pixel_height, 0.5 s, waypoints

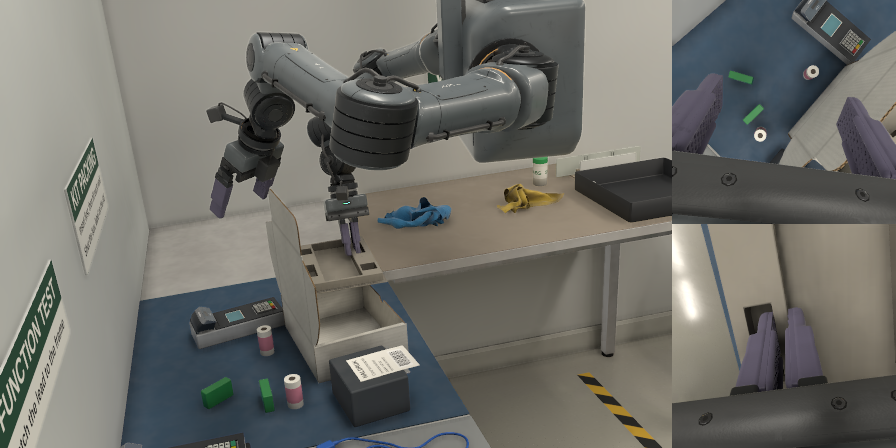R -27 664 1520, 6 94 -33, -98 0 -18, 10. L -209 406 1195, -39 86 32, 64 0 77, 94. Base. Camera 797, -4 37 93, 100 10 0

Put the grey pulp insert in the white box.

R354282114499483500498 L239198391 B500500500
